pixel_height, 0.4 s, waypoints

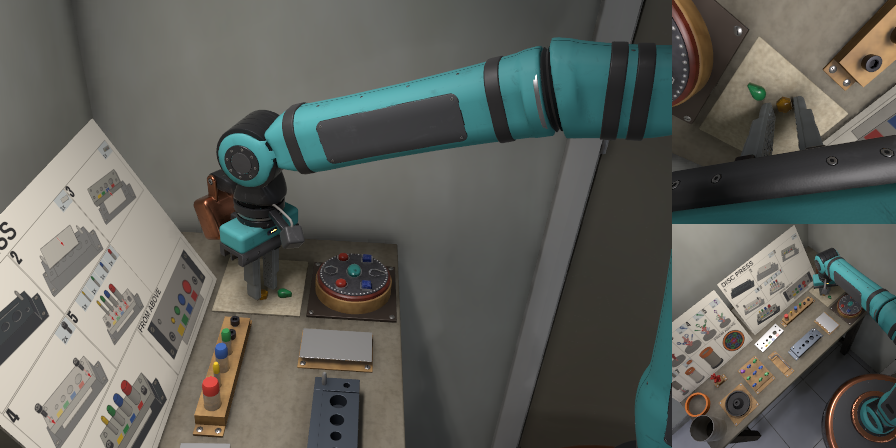R -92 592 750, 0 100 0, -65 0 -76, 22. Camera 619, 2 54 84, 100 -3 0

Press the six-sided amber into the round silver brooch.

R261287021500500500500
